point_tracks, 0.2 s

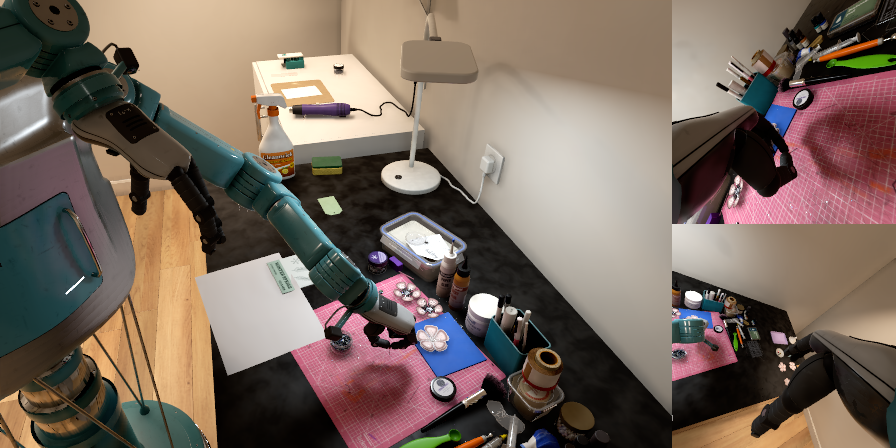R -183 -4 522, 0 80 60, 87 30 -40, 96, tips 15 -12 123, 21 106 124, 4 106 125. L 108 238 890, 3 73 68, -100 -1 5, 0, tips 17 -36 106, 19 -52 108, 7 -44 69. Camera 754, 0 -80 -60
0: (148.3, 121.3, 0.450)
1: (138.3, 205.2, 0.545)
2: (212.6, 236.0, 0.499)
3: (0.015, -0.012, 0.123)
4: (0.021, 0.106, 0.124)
5: (0.004, 0.106, 0.125)
10: (394.2, 308.3, 0.809)
11: (385.4, 346.0, 0.891)
12: (395.8, 346.2, 0.890)
13: (0.017, -0.036, 0.106)
14: (0.019, -0.052, 0.108)
15: (0.007, -0.044, 0.069)

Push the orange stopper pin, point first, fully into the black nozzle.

0: (148.3, 121.2, 0.450)
1: (138.3, 205.1, 0.545)
2: (212.6, 235.9, 0.499)
10: (395.2, 306.5, 0.803)
11: (387.5, 341.6, 0.890)
12: (397.9, 343.1, 0.886)
13: (0.017, -0.038, 0.105)
14: (0.019, -0.049, 0.106)
